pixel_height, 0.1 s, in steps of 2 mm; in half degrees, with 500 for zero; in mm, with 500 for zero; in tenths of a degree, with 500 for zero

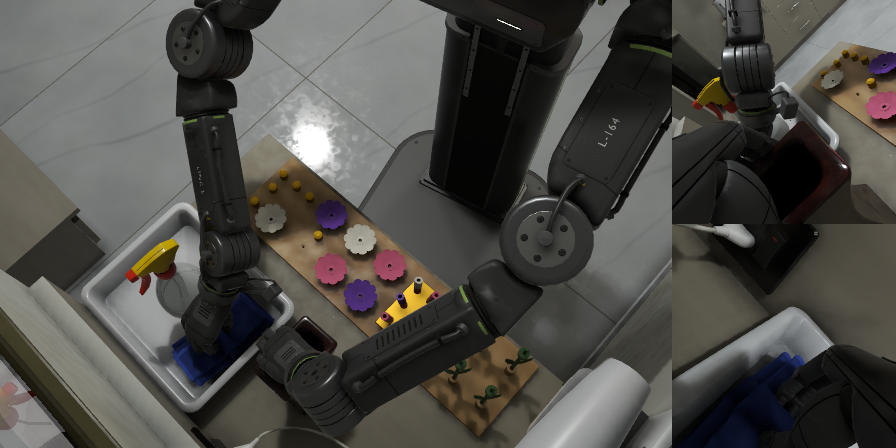R -263 1141 275, 0 100 0, -59 0 -81, 17, tips 12 23 105, 17 54 106, 3 52 105, -10 50 102, -23 49 91. L -116 1001 209, 0 100 0, 70 0 -72, 55, tips 13 -7 105, 18 -75 105, 4 -75 105, -10 -74 102, -23 -77 91. Base. Camera 1912, -6 92 38, 100 6 0

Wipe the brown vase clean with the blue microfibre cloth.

R219336385500500500483t500506500i500494500m500495500r500494500l500496500 L298358455500500500485t498463491i499521498m500510499r500506500l501503501 B500500500
